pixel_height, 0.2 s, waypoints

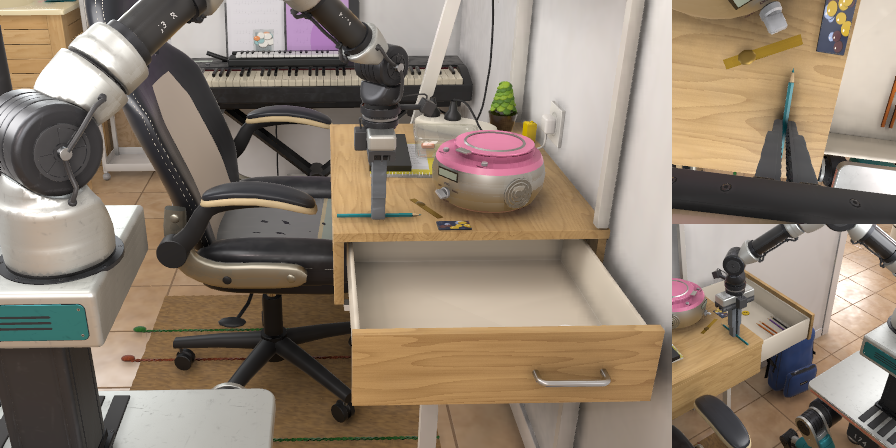R 74 557 1265, 0 100 0, 1 0 -100, 6. Camera 701, 0 42 91, 100 1 0

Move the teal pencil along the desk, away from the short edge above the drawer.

R376195162500500500494
